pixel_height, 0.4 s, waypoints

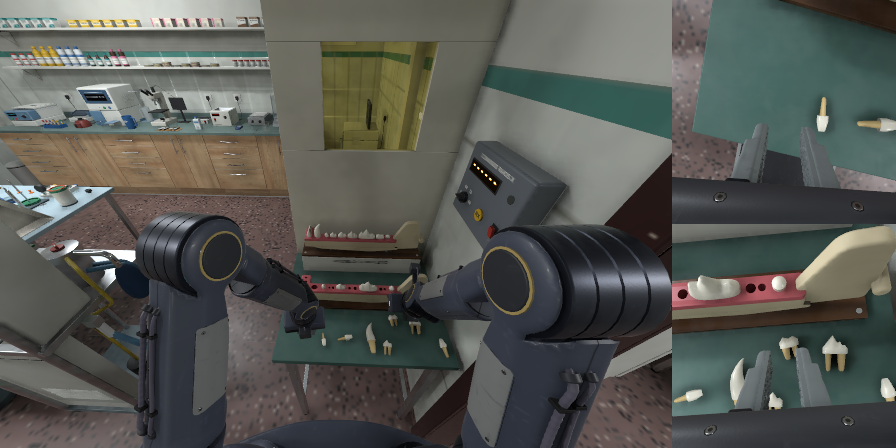R 201 627 391, 2 86 51, 100 -1 -3, 21. L -91 699 342, -3 99 14, 99 1 13, 28. Base. Camera 789, 0 62 78, 100 0 0

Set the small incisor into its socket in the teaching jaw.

R423308173480497501500 L323338053500497499500 B500500500
